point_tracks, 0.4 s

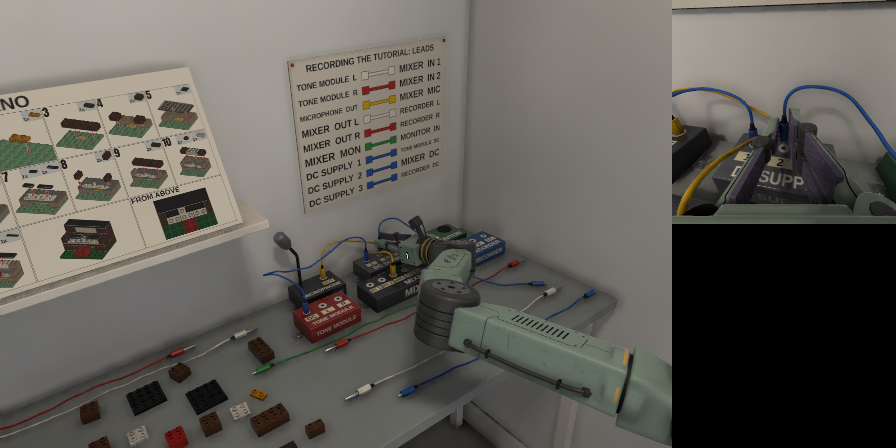R 126 47 1306, -65 -11 75, 73 -35 58, 11. Base. Camera 706, -8 -90 -43
0: (417.3, 247.7, 1.215)
1: (378.3, 243.1, 1.296)
2: (386.3, 238.7, 1.315)
base: (0.000, 0.000, 0.000)

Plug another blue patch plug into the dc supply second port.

0: (417.5, 252.2, 1.220)
1: (379.1, 246.5, 1.302)
2: (385.9, 242.7, 1.318)
